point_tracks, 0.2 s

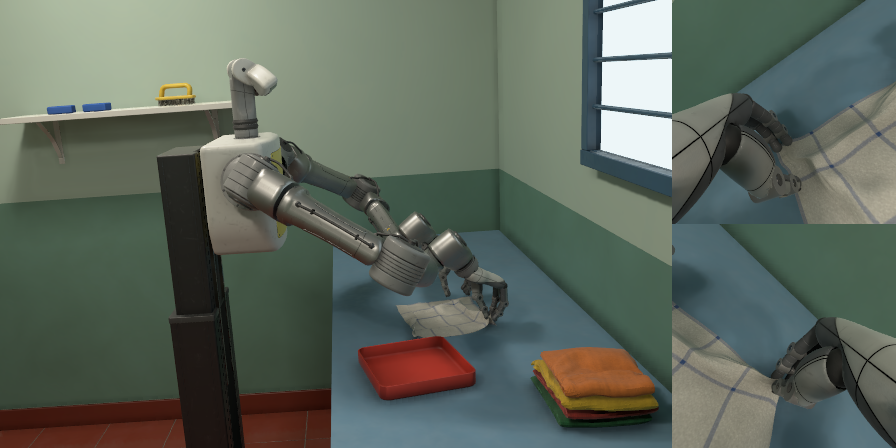R 407 239 1753, 9 97 23, 97 -14 20, 0, tips 18 46 133, 25 59 135, 6 58 135, -11 54 131. L 361 199 1962, 10 97 22, -98 13 -12, 41, tips 14 -23 135, 25 -79 136, 6 -79 136, -11 -78 132. Base. Camera 1482, -7 -97 -22
0: (486.2, 269.8, 1.725)
1: (484.6, 313.4, 1.751)
2: (491.5, 312.1, 1.755)
3: (0.018, 0.046, 0.133)
4: (0.025, 0.059, 0.135)
5: (0.006, 0.058, 0.135)
6: (-0.011, 0.054, 0.131)
10: (454.1, 251.1, 1.935)
11: (446.5, 291.3, 1.958)
12: (466.1, 288.5, 1.966)
13: (0.014, -0.023, 0.135)
14: (0.025, -0.079, 0.136)
15: (0.006, -0.079, 0.136)
16: (-0.011, -0.078, 0.132)
base: (0.000, 0.000, 0.000)

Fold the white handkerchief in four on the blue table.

0: (486.3, 269.8, 1.725)
1: (484.7, 313.5, 1.751)
2: (491.6, 312.2, 1.755)
3: (0.019, 0.061, 0.128)
4: (0.023, 0.049, 0.131)
5: (0.006, 0.055, 0.133)
10: (452.9, 252.1, 1.934)
11: (445.2, 292.2, 1.957)
12: (465.2, 289.4, 1.964)
13: (0.014, -0.021, 0.135)
14: (0.025, -0.080, 0.136)
15: (0.007, -0.080, 0.136)
16: (-0.011, -0.081, 0.131)
